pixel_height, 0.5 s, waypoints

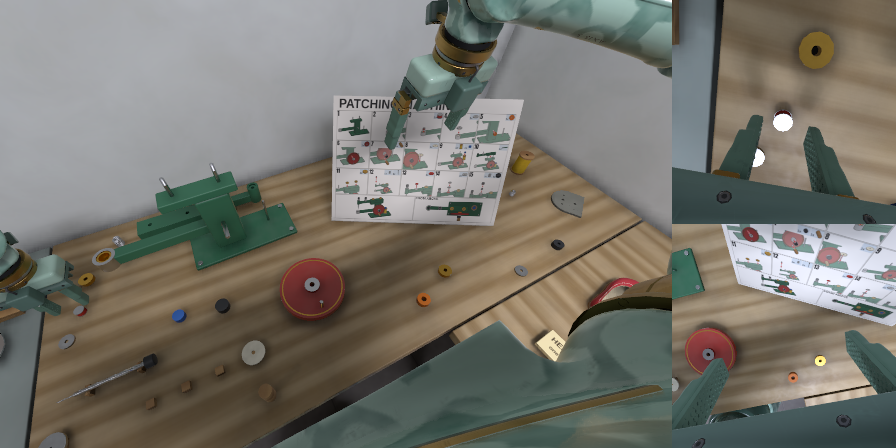R 142 280 412, -9 98 18, 90 0 43, 110. L -538 560 232, 0 100 0, 90 0 44, 40. Base. Head -26 52. Camera 602, 0 79 61, 100 0 0

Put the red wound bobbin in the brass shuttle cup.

R422129322 L075307019500500501500 B500500500
